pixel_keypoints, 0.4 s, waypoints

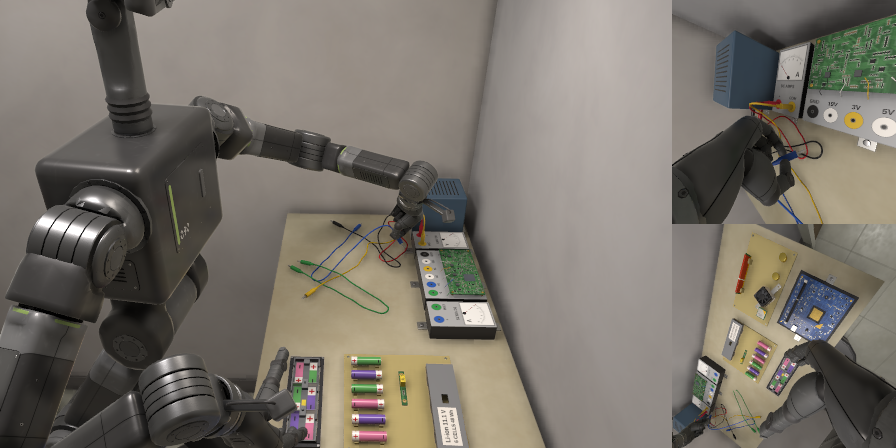R -63 236 732, 33 -22 92, 16 97 17, 96, tips 15 -12 123, 21 106 124, 4 106 125, -13 107 122, -28 104 102. L 154 37 1376, -49 74 46, -50 19 -84, 0, tips 17 -35 106, 19 -55 108, 7 -45 63, -10 -43 56, -22 -42 51. Base. Camera 835, 1 -85 -52

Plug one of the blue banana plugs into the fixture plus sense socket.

R410832500 L600495449568530478571528471t500496498i501504497m500500500r500500500l500500500
